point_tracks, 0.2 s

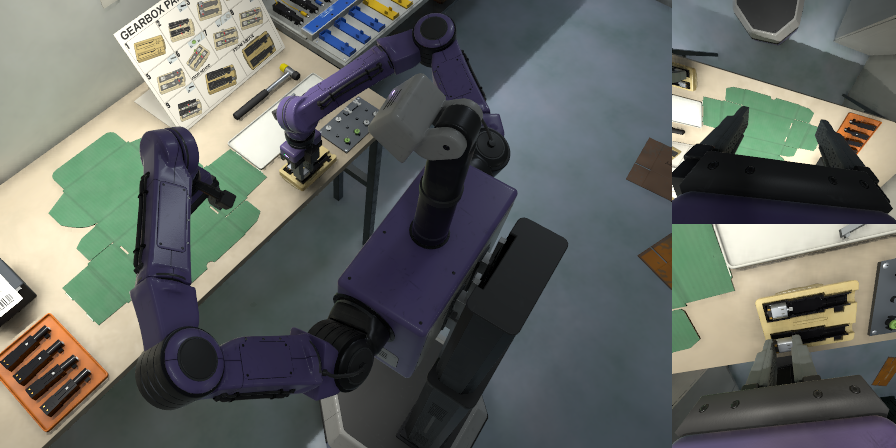R -81 -135 1481, 1 50 86, 66 -65 37, 24. L -258 -4 1104, 0 50 86, -57 71 -41, 94. Base. Camera 1260, 0 -50 -86
0: (299.5, 138.7, 1.377)
1: (296.2, 174.4, 1.472)
2: (308.3, 163.4, 1.489)
10: (181.1, 184.7, 1.000)
11: (174.8, 243.1, 1.080)
12: (215.9, 199.6, 1.127)
base: (0.000, 0.000, 0.000)

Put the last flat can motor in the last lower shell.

0: (299.6, 140.3, 1.382)
1: (296.7, 175.4, 1.478)
2: (308.0, 165.1, 1.494)
